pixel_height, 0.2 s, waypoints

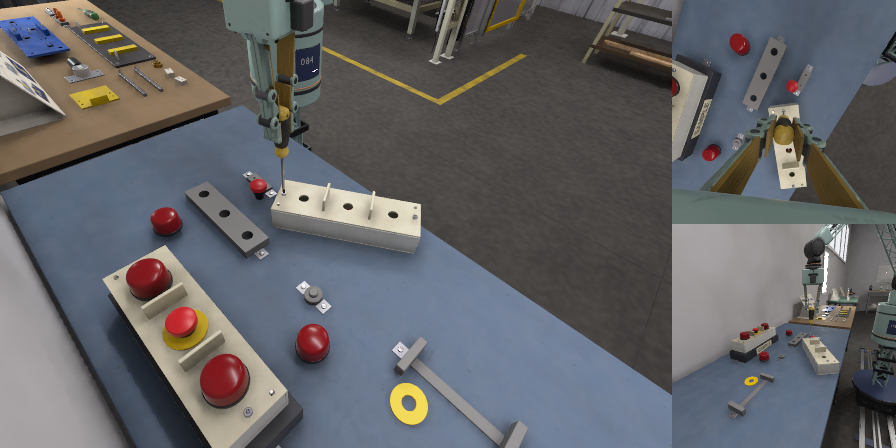R -81 335 552, 0 100 -1, 43 0 90, 31. Base. Camera 569, 6 74 68, 100 -8 0

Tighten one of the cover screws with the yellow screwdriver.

R279124231501576500490 B500499500
